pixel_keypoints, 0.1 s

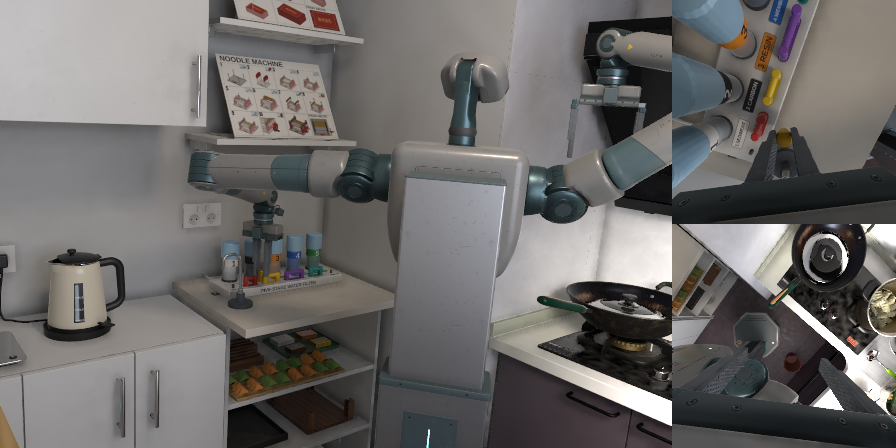R 641 -166 1471, -6 98 19, 93 13 -33, 128. L -247 160 2011, -6 98 19, 91 13 -39, 25. Base. Camera 651, 6 -98 -19

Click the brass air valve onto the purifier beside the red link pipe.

R769321500729392500795400500 L406520497409573499400571496 B500500500
